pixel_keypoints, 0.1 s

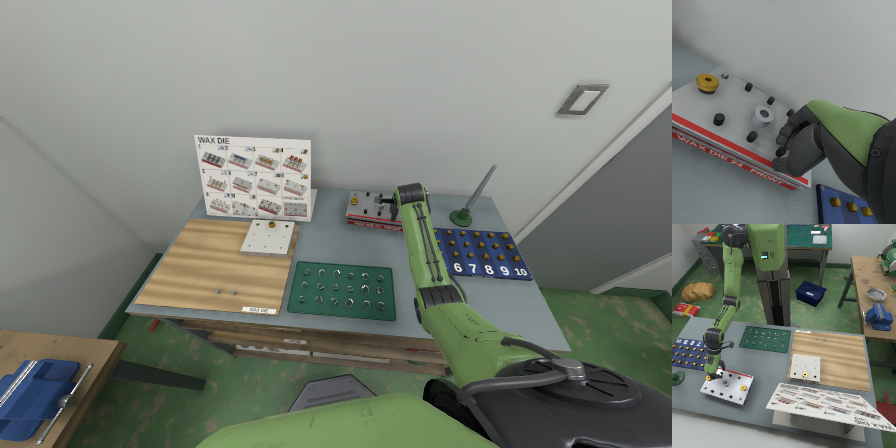R 212 -37 822, 1 62 79, 26 -76 59, 21, tips 15 28 124, 24 64 125, 6 64 125, -10 40 66. Base. Camera 675, 0 -64 -77

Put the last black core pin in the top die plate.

R565445492557486497557477489t500502500i500501500m500500500r500500500 B500500500
